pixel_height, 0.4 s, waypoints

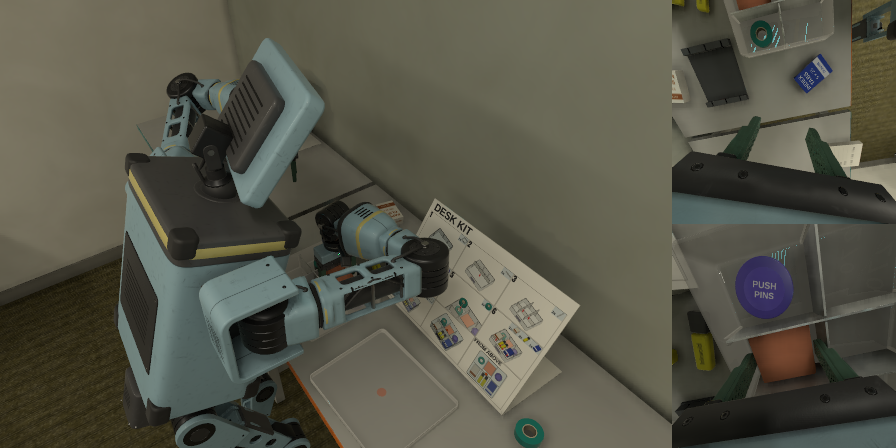R -55 974 928, -1 100 0, -85 -1 -52, 79. L -204 779 1132, -1 100 0, -99 -1 -12, 63. Base. Camera 1012, -4 65 76, 100 6 0

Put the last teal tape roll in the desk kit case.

R339259108500498500501 L277158298500500500500 B500500500
